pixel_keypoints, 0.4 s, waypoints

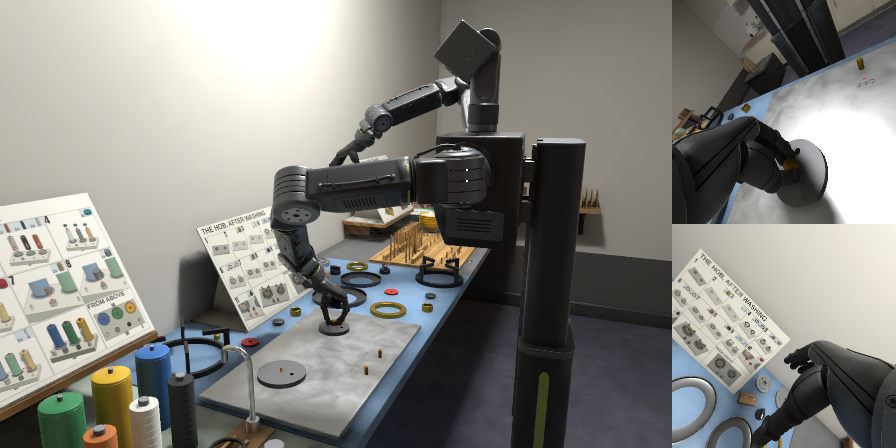R 33 -147 1563, 0 98 21, -93 -7 35, 81, tips 13 -10 103, 18 89 104, 3 89 105, -11 90 102, -24 88 86. L -4 248 1297, -1 98 21, -97 5 -25, 13, tips 13 -25 105, 21 -50 105, 5 -51 105, -8 -36 48, -18 -35 43. Base. Camera 555, 0 -98 -21

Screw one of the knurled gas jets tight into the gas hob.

R510369499525429499495427499 L498574499495646488501637511t499503499i500495500m500495500r500503505l500502506
